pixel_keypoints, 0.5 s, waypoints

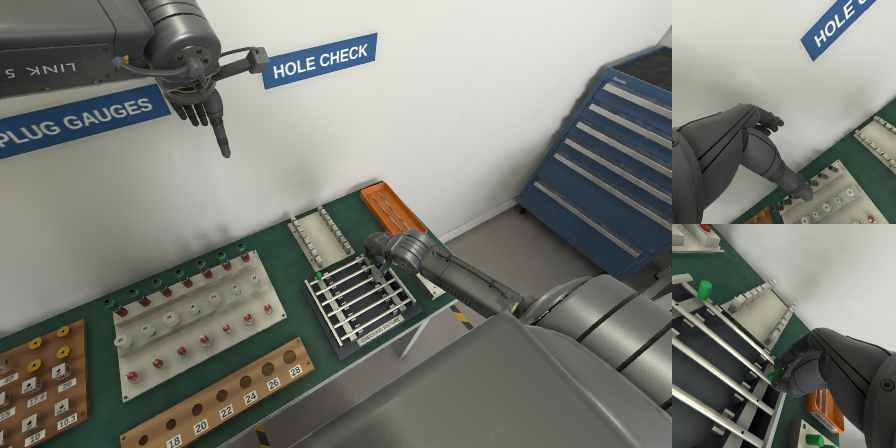R 98 92 780, 2 57 82, -50 -71 50, 7, tips 12 29 105, 18 49 106, 3 47 105, -8 34 55, -18 33 50. L -188 -142 468, 0 62 78, 48 69 -55, 81, tips 13 10 103, 18 -89 104, 3 -90 105, -11 -90 102, -24 -88 86. Base. Head -29 52. Camera 1557, 0 -62 -79

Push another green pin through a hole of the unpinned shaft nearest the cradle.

R545510475542554478535539483t500497500i500503500m500504500r500500500l500500500 L351242500 B500500500
